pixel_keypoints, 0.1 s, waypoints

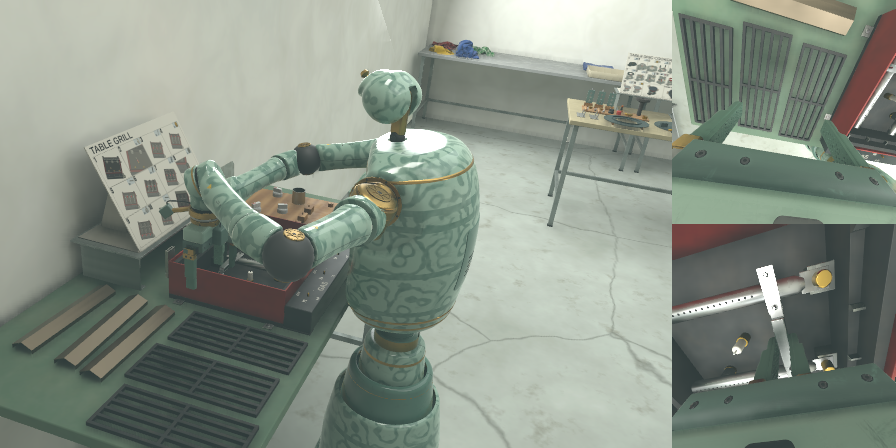R -303 106 1738, -10 90 42, -95 -21 24, 15. L -286 102 1359, -9 91 42, 31 -37 88, 110. Base. Camera 925, 10 -90 -42

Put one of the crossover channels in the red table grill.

R393497500400558499384552501 L370494500 B500500500
